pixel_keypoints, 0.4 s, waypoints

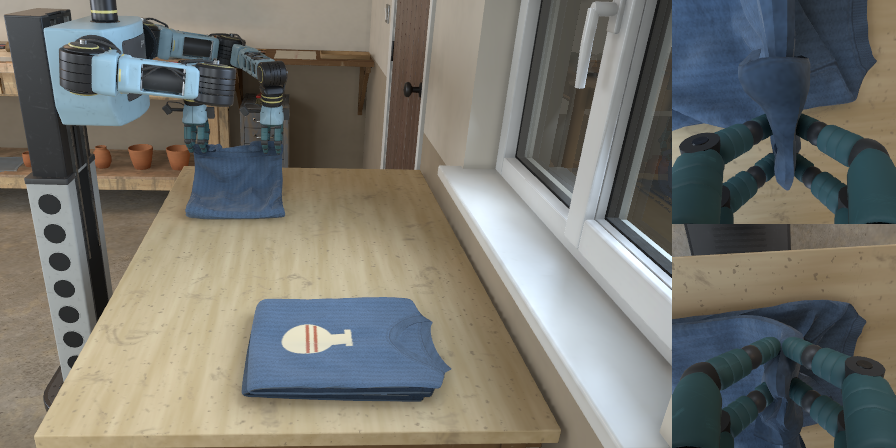R -399 -221 1721, -4 88 48, 0 -48 88, 0, tips 19 -10 128, 19 6 128, -19 8 128, -19 -9 128. L -186 -220 1737, -4 87 48, 0 -49 87, 4, tips 18 11 128, 19 -9 129, -19 -9 129, -19 10 129. Base. Camera 1450, 3 -91 -41

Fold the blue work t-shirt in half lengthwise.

R361344528365402531365399526t500522487i500469478m500468477r500533476 L436345529436400527436404532t500478487i500534476m500534476r500466476 B500500500
